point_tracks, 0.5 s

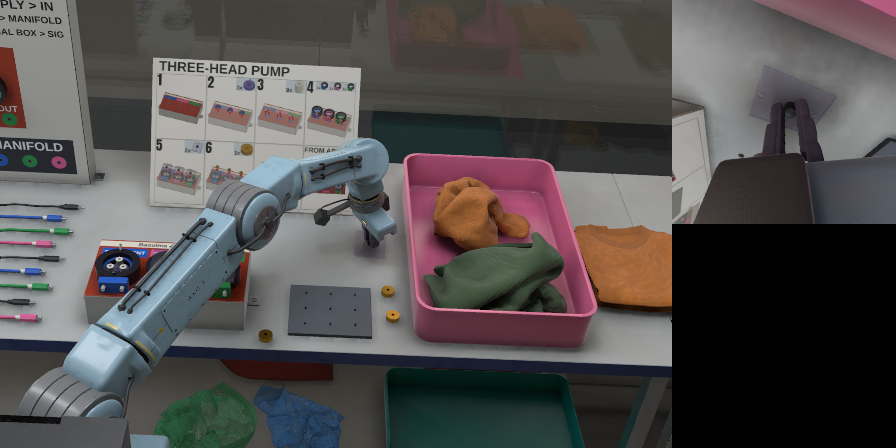R 67 24 1872, 10 73 67, 50 55 -67, 12. Camera 1177, 5 -79 -61
0: (364.0, 189.6, 1.791)
1: (364.7, 230.7, 1.882)
2: (373.0, 239.7, 1.861)

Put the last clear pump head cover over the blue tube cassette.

0: (346.4, 173.6, 1.749)
1: (349.5, 218.1, 1.837)
2: (354.8, 223.8, 1.823)
